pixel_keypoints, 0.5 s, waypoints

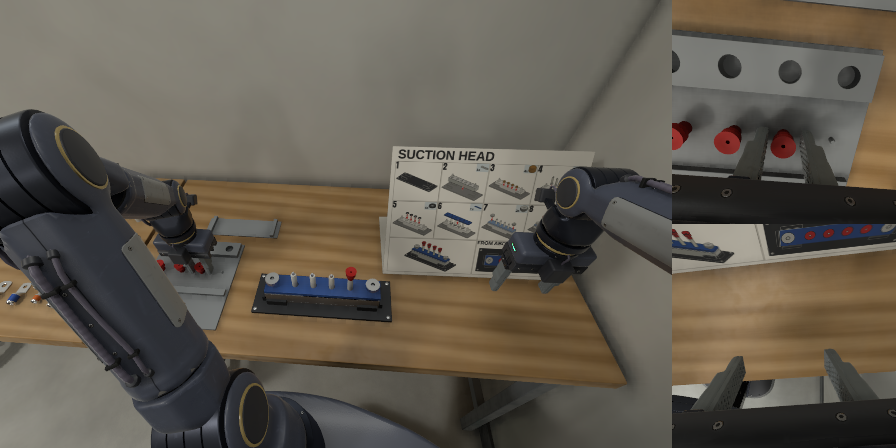R 338 111 561, 0 67 74, 100 4 -4, 79. L -325 105 735, 0 67 74, 100 5 -5, 32. Base. Camera 632, 0 -67 -74

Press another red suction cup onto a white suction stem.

R716528500 L346516500368564501360564499
